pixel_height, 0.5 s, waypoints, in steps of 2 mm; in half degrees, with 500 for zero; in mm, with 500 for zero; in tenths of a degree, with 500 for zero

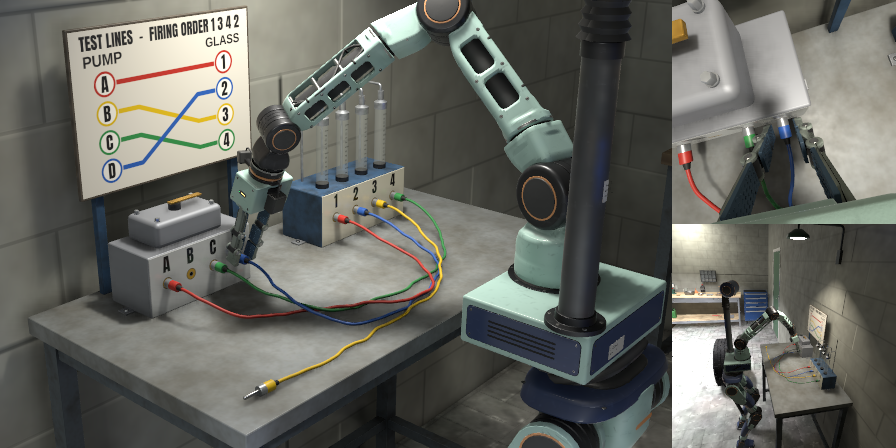R -178 689 1681, -28 93 24, 67 0 75, 33. Base. Camera 1627, 0 35 94, 100 0 0

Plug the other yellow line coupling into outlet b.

R253244489500476500501
